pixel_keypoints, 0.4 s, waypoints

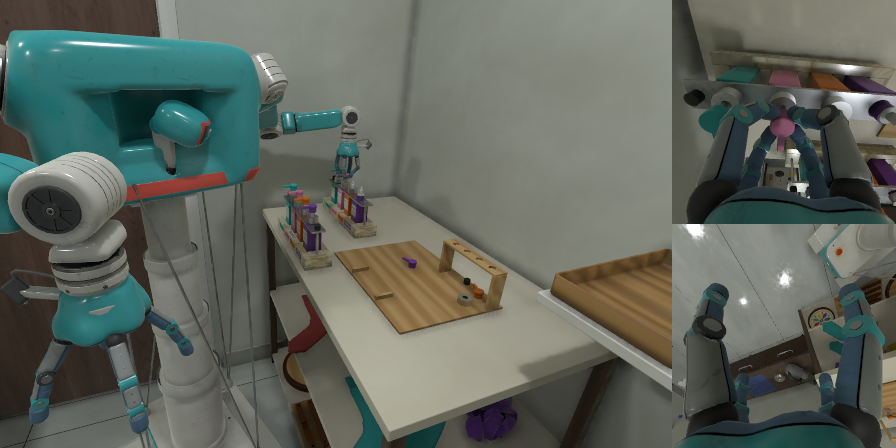R -242 171 408, -4 92 40, 75 -23 61, 126, tips 0 -73 123, 72 0 123, 0 72 123, -72 0 123. L 40 -186 1371, -4 91 41, 94 17 -28, 18, tips 0 13 122, 16 0 122, 0 -18 122, -15 0 122. Base. Camera 542, 4 -92 -40

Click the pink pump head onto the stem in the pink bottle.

R264588503206775503351680502t500500500i500500500m500500500r500500500 L511381503511429504507427500t500475482i464499472m500535473r534499473 B500500500
